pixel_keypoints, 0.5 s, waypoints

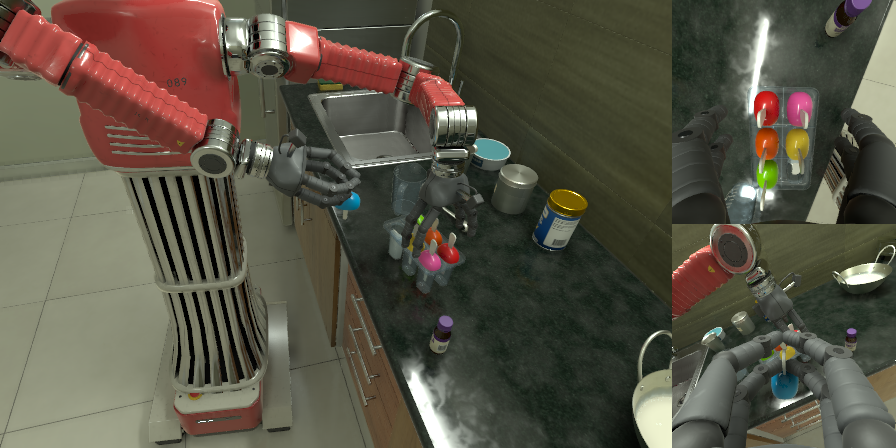R 23 -71 768, 92 22 31, -2 84 -54, 0, tips 18 -7 146, 18 6 146, -18 8 146, -18 -8 147. L 212 26 875, 3 83 55, -89 28 -36, 123, tips 18 70 147, 18 -69 147, -18 -69 147, -18 70 147. Camera 1591, 3 -76 -65

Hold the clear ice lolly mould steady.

R448414500t500502499i500497499m500495498r500504498 L605470531573558530624529526t500498500i500502500m500501500r500499500
